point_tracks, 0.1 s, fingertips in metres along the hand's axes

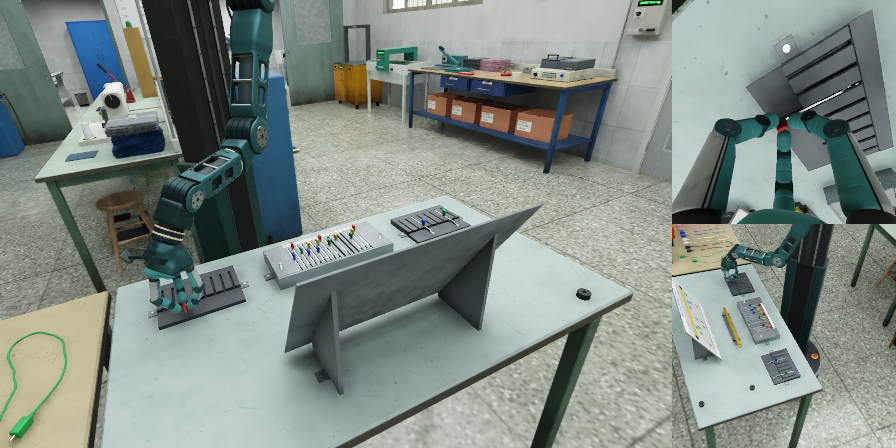R -338 174 804, 6 88 48, 57 -43 71, 15, tips 0 -16 152, 13 8 152, -14 8 153. Base. Camera 1375, -6 -88 -48
0: (166.9, 256.5, 0.747)
1: (175.3, 306.3, 0.792)
2: (188.9, 297.1, 0.816)
3 thumb: (0.000, -0.016, 0.152)
4 index: (0.013, 0.008, 0.152)
5 middle: (-0.014, 0.008, 0.153)
base: (0.000, 0.000, 0.000)

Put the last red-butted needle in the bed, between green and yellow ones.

0: (167.2, 256.4, 0.747)
1: (175.8, 306.0, 0.793)
2: (189.0, 297.1, 0.816)
3 thumb: (0.000, -0.014, 0.152)
4 index: (0.012, 0.007, 0.153)
5 middle: (-0.012, 0.007, 0.153)
